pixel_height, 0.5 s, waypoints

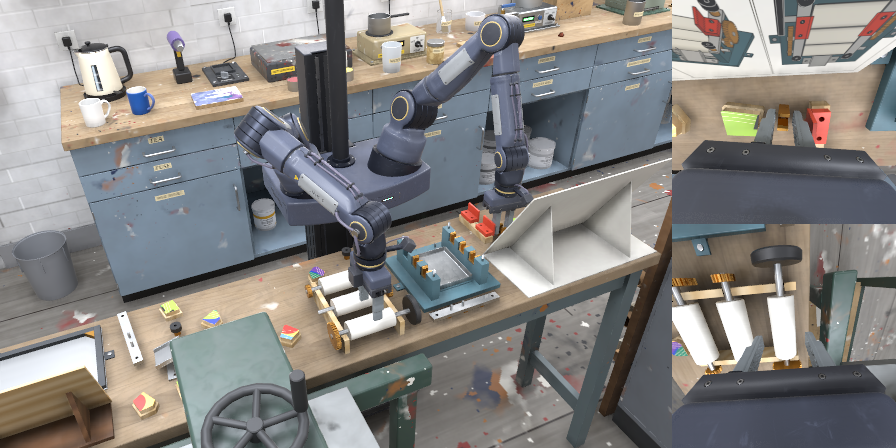R 37 863 934, 0 100 1, 38 1 -92, 59. L 425 938 1313, 0 100 0, -96 0 -27, 24. Base. Camera 964, -3 57 82, 100 5 0

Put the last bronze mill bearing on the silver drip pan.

R370304101 L500227026500500500476 B500500500
